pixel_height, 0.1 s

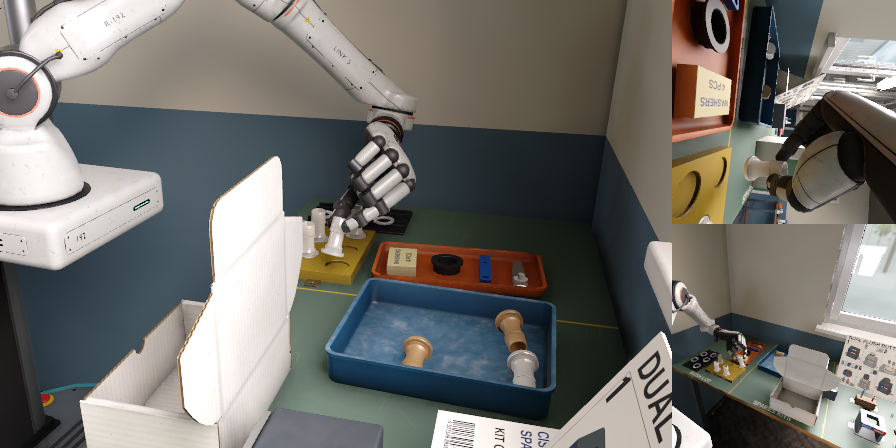R 16 374 978, -67 52 -53, 52 -18 -83, 8, tips 21 45 176, 23 85 178, 10 64 89, -15 61 80, -31 59 72. Base. Camera 478, 0 36 93, 100 0 0

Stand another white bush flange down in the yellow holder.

R339224088502490522492t501511497i501490497m500500500r500501500l501499501
